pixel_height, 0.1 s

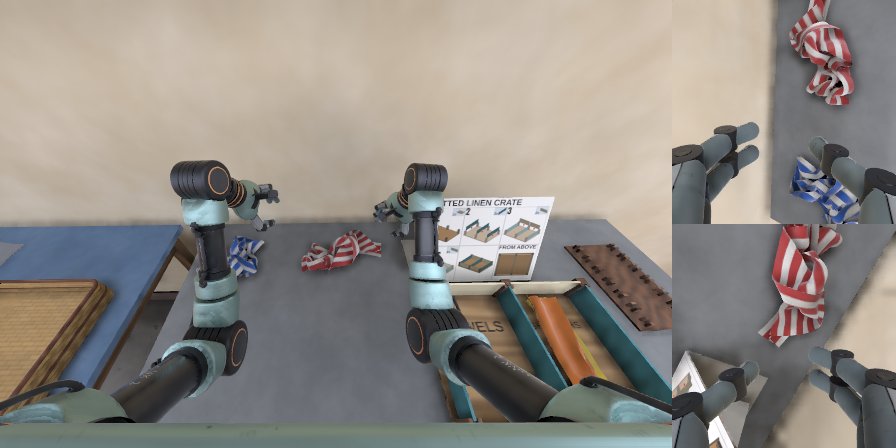R 161 525 468, -15 95 28, -56 -31 77, 44, tips 0 -31 146, 12 30 146, -12 30 147. L -178 435 440, 24 82 51, 0 53 -85, 44, tips 0 31 146, 12 -30 147, -12 -30 147. Base. Head 0 48. Camera 733, 0 74 67, 100 0 0

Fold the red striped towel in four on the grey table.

R384227188496483494500t500500500i500500500m500500500 L270210298t500500500i500500500m500500500 B500500500
